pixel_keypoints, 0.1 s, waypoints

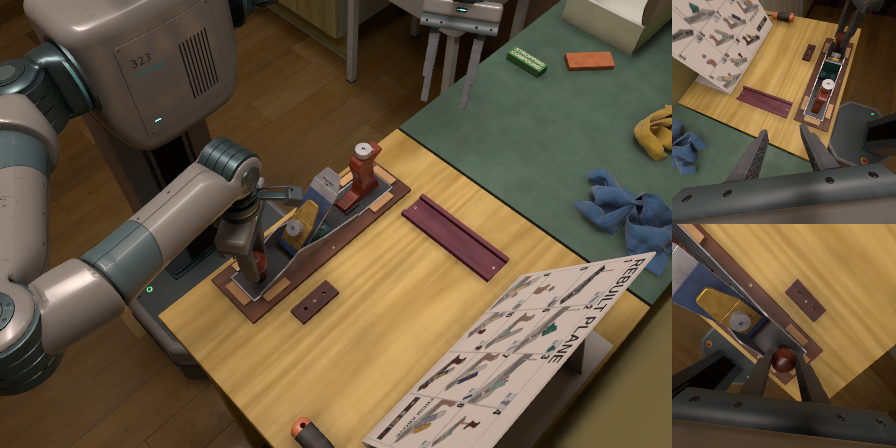R -140 68 1035, 3 56 83, -16 82 -55, 40. L 194 -227 1066, -12 88 45, -96 -21 17, 58. Base. Camera 959, -3 -55 -83

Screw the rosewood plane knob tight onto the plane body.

R408499500424553486413559514 L621207498586304499629316499 B500500500
